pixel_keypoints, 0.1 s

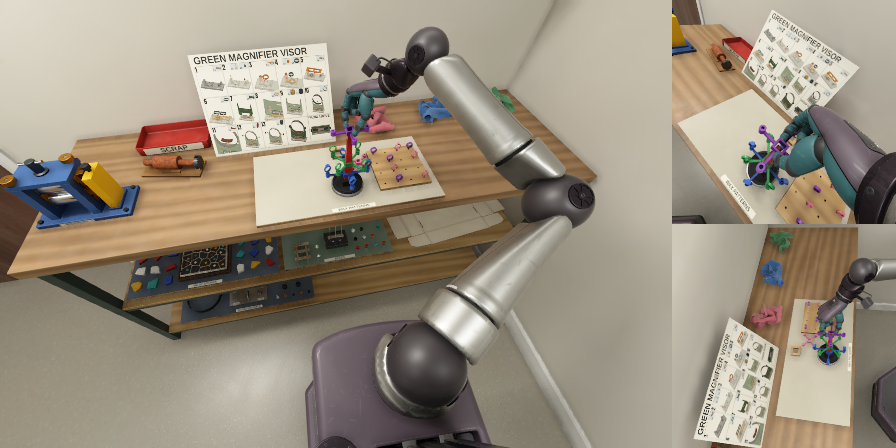R 38 -241 683, -25 69 68, -57 -67 48, 11, tips 15 29 124, 16 66 125, 7 45 63, -10 43 56, -22 42 51. Base. Camera 643, 0 -57 -82

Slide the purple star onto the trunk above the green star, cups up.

R529284511517362513511355505t501513497i502487496m500500500r500500500l501499501 B500500500
